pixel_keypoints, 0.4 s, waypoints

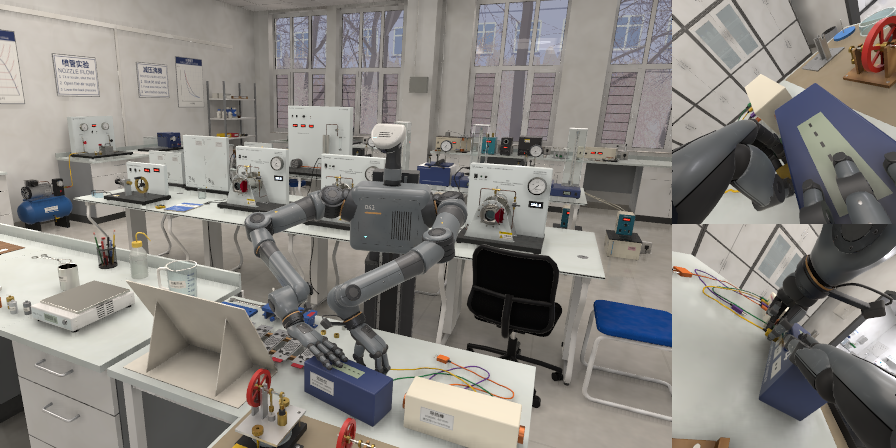R -51 411 1323, 15 99 5, 65 -7 -75, 37, tips 58 103 74, 34 151 84, 6 163 88, -23 152 85. L 91 413 1268, -2 97 23, -85 -14 51, 18, tips 15 -30 123, 25 -64 125, 6 -65 124, -14 -43 56. Base. Camera 780, 2 -97 -26

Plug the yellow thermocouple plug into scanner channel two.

R477661507476717510486722521t500500500i498485518m500479525r501487516 L530667489524725486531729492t507459479i498523490m500520490r500500500 B500500501
